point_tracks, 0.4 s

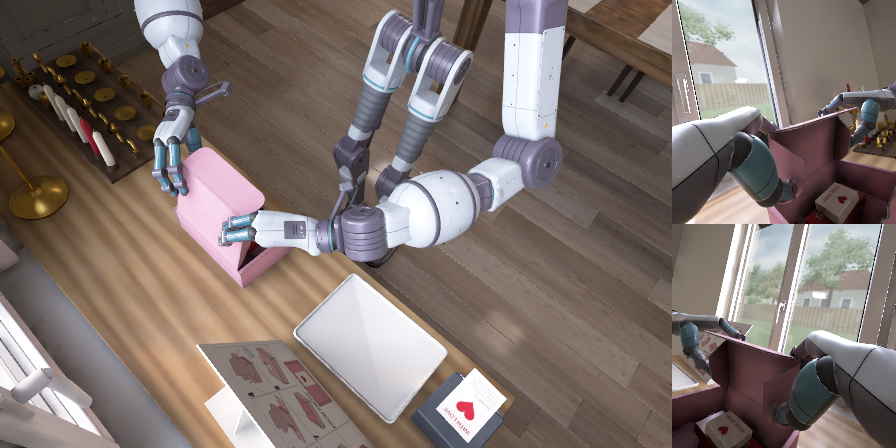R -316 -86 999, 17 96 25, -27 28 -92, 44, tips 22 26 153, 30 90 154, 6 90 155. L -186 22 940, -70 17 69, 71 10 69, 46, tips 22 -25 153, 30 -92 155, 6 -90 154. Camera 1720, 6 -55 -83
0: (173.6, 126.4, 0.969)
1: (195.8, 179.8, 1.028)
2: (178.9, 185.9, 0.969)
3: (0.022, 0.026, 0.153)
4: (0.030, 0.090, 0.154)
5: (0.006, 0.090, 0.155)
10: (279.7, 224.0, 0.857)
11: (256.6, 235.4, 0.963)
12: (228.7, 232.6, 0.917)
13: (0.022, -0.025, 0.153)
14: (0.030, -0.092, 0.155)
15: (0.006, -0.090, 0.154)

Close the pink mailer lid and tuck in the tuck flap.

0: (177.2, 127.5, 0.975)
1: (198.8, 180.1, 1.037)
2: (184.4, 186.5, 0.976)
3: (0.022, 0.025, 0.153)
4: (0.030, 0.089, 0.155)
5: (0.006, 0.091, 0.154)
10: (281.2, 223.4, 0.865)
11: (254.4, 234.8, 0.964)
12: (236.8, 231.4, 0.937)
13: (0.022, -0.034, 0.152)
14: (0.030, -0.084, 0.153)
15: (0.006, -0.087, 0.153)
